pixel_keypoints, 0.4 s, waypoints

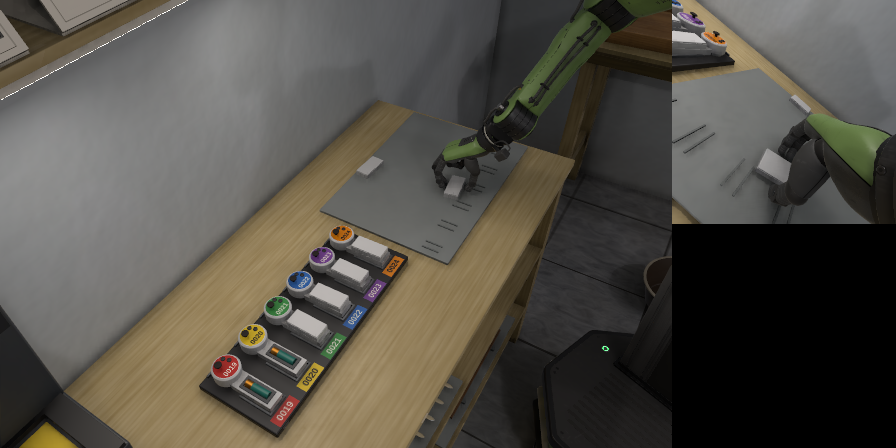R 282 -95 1356, 5 72 69, -90 -26 34, 47, tips 14 16 124, 24 77 126, 6 78 125, -10 40 66. Base. Camera 918, -5 -72 -70

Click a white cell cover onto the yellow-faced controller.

R622379502632446501602434503t500499500r500500500
